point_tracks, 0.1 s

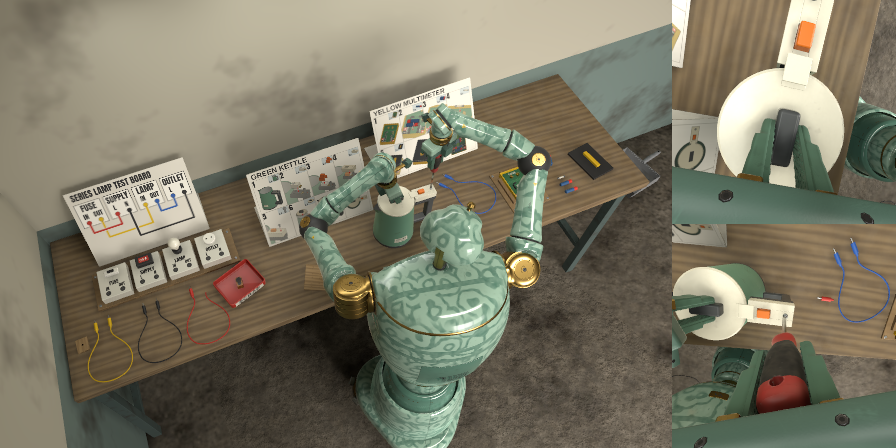R 323 -201 1867, 3 52 86, 77 -56 31, 32. L 207 -91 1964, 32 40 86, 34 79 -50, 19. Base. Camera 1862, -3 -52 -85
0: (439.0, 137.2, 1.764)
1: (428.7, 165.2, 1.859)
2: (440.1, 156.8, 1.875)
10: (386.9, 179.8, 1.861)
11: (397.7, 200.7, 1.954)
12: (393.2, 191.9, 1.974)
base: (0.000, 0.000, 0.000)

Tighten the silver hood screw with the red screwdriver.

0: (439.1, 137.2, 1.764)
1: (433.6, 163.4, 1.861)
2: (435.3, 158.8, 1.871)
10: (387.0, 179.9, 1.863)
11: (396.7, 198.8, 1.960)
12: (394.4, 194.3, 1.971)
